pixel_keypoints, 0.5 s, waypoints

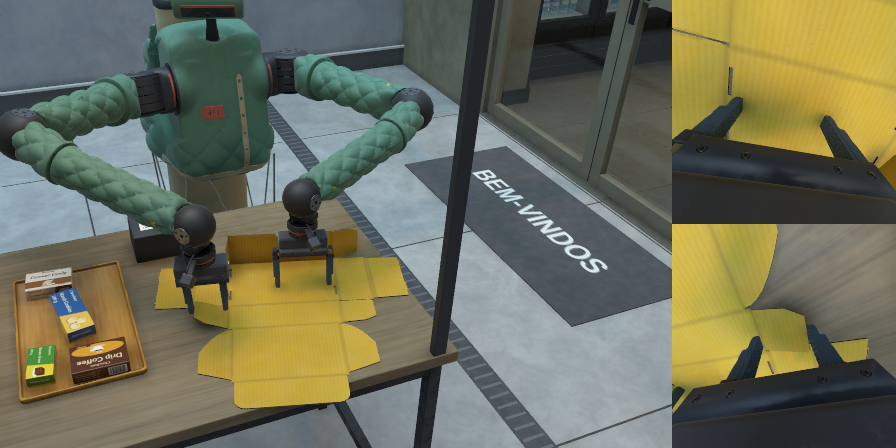R -279 178 1564, 4 84 55, -99 9 -7, 63. L -77 132 1685, 0 91 41, -99 4 -11, 109. Base. Camera 1036, 2 -84 -54

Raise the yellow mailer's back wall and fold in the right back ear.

R359566507385628506351633507 L465520504438591505495586504 B500500501
